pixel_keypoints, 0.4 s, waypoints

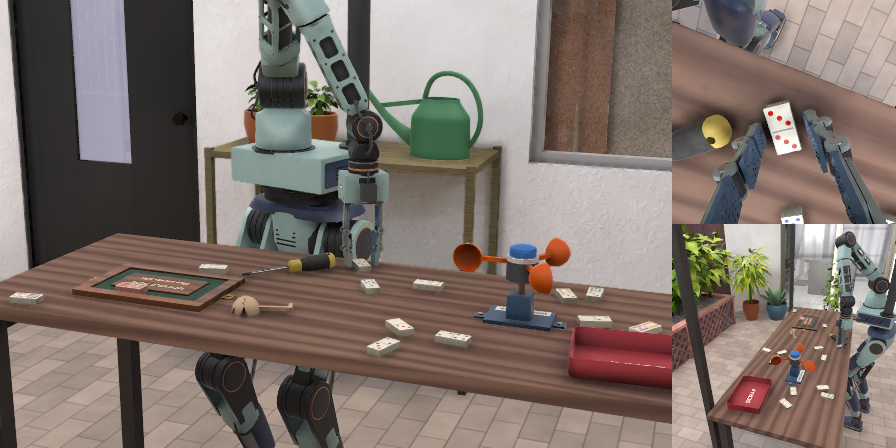R 55 67 2045, -1 97 24, 97 -5 24, 46. Base. Camera 590, 0 -97 -24

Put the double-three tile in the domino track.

R526464500519546502530545498
